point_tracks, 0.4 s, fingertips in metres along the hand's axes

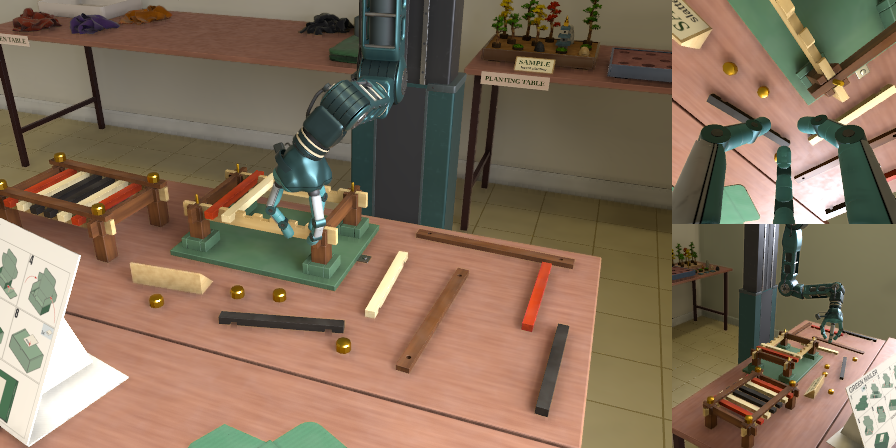R -56 11 1201, 0 87 49, 100 1 -2, 37, tips 0 -27 152, 24 14 152, -23 13 152. Base. Camera 1466, 0 -88 -47
0: (301.8, 167.5, 1.143)
1: (287.4, 229.1, 1.202)
2: (319.6, 229.4, 1.201)
3 thumb: (0.000, -0.027, 0.152)
4 index: (0.024, 0.014, 0.152)
5 middle: (-0.023, 0.013, 0.152)
base: (0.000, 0.000, 0.000)

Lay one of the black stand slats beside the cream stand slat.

0: (355.7, 189.2, 1.067)
1: (340.5, 259.0, 1.112)
2: (369.8, 249.5, 1.138)
4 index: (0.023, 0.014, 0.152)
5 middle: (-0.023, 0.014, 0.153)
